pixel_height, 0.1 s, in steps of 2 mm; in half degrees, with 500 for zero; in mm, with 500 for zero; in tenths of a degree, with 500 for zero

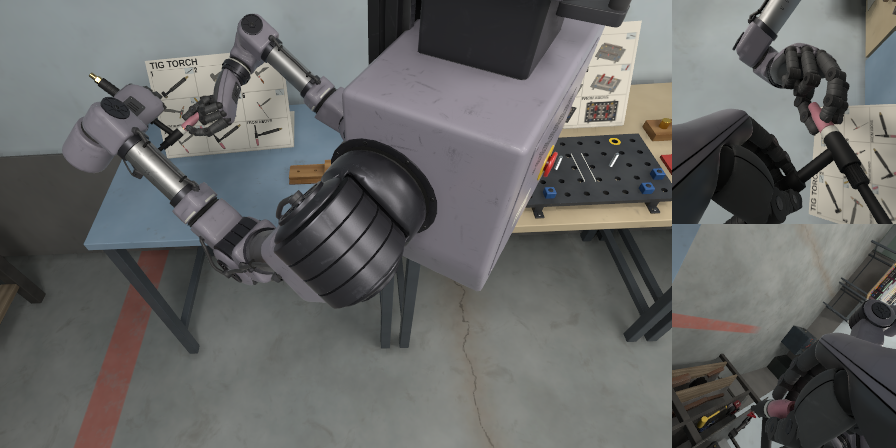R -365 589 784, -93 18 -33, 38 41 -83, 18, tips 15 30 124, 22 62 125, 5 63 125, -11 40 66, -27 38 59. L -442 553 768, -37 61 70, -65 36 -67, 14, tips 15 -31 124, 22 -61 126, 5 -60 125, -12 -60 121, -30 -55 109. Base. Camera 1803, -6 78 63, 100 7 0

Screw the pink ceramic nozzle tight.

R190122607496502497494t500504500i500501500m500495500r500500499l500500500 L148115626500500500486t505462481i498523490m500512494r499504499l500500500 B500500500
